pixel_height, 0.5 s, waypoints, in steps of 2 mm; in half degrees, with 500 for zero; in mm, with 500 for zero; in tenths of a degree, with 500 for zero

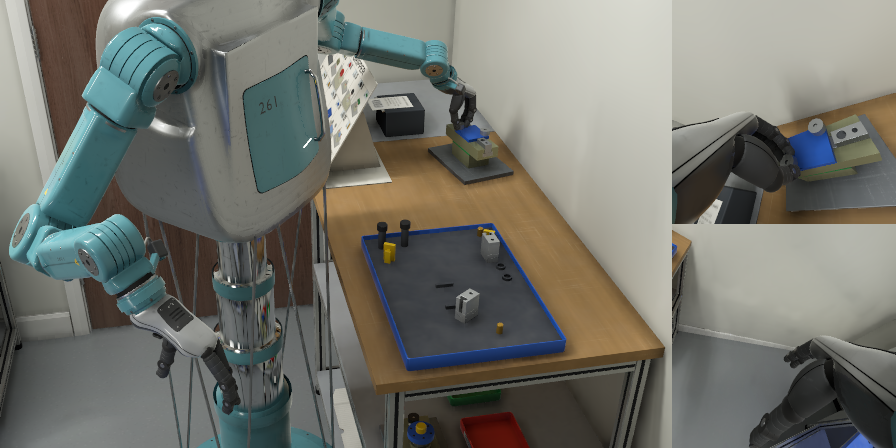R -196 795 892, 0 100 0, 86 0 -51, 96, tips 15 -12 123, 21 106 124, 4 106 125. L 305 930 2015, -1 100 0, -70 0 -72, 15, tips 17 -33 123, 24 -62 125, 6 -64 124. Base. Camera 1888, 0 52 85, 100 1 0

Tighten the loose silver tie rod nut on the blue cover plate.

R196384547 L459122479500572500485t498480493i499510497m500511496 B500500500
